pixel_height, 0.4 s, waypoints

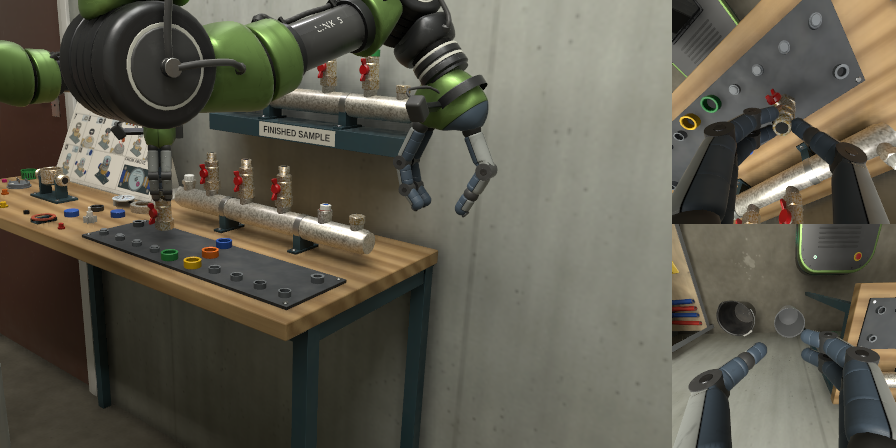R 134 180 752, 0 100 0, -84 0 54, 37, tips 0 -28 146, 12 27 147, -12 27 147. L -321 282 1177, 0 100 0, -19 0 98, 13, tips 0 15 145, 12 -14 147, -12 -15 146. Base. Camera 375, 1 28 96, 100 -3 0

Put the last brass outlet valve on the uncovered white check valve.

R441199195500500500500t500500500i500500500m500500500 L207172139500500500487t500493498i500507498m500507498 B500500500
